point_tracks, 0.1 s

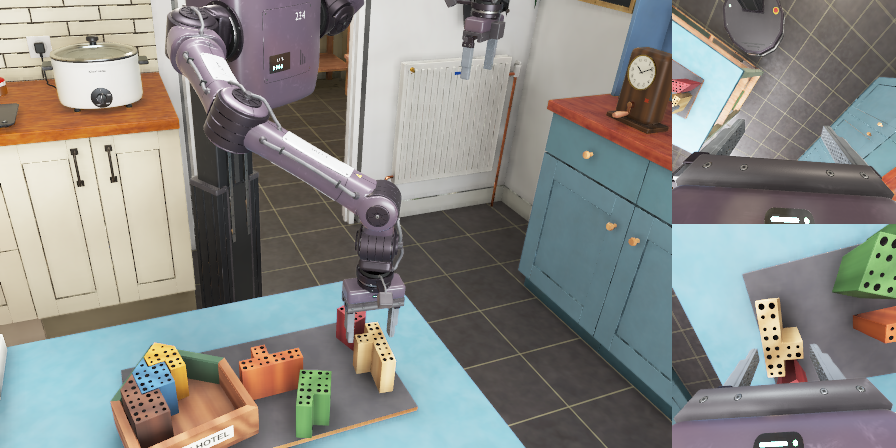R 68 213 1166, -3 87 50, -97 9 -22, 73. L 336 -369 1408, -3 87 50, 62 -37 69, 110. Camera 869, 3 -87 -50
0: (373.1, 281.5, 1.106)
1: (391.7, 328.2, 1.176)
2: (346.6, 334.4, 1.156)
10: (484.3, 15.3, 1.348)
11: (488.2, 62.8, 1.453)
12: (463.5, 73.4, 1.363)

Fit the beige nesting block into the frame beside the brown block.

0: (372.7, 288.6, 1.114)
1: (384.9, 335.3, 1.181)
2: (352.7, 340.0, 1.166)
10: (484.2, 15.3, 1.347)
11: (488.2, 62.7, 1.452)
12: (463.4, 73.4, 1.363)
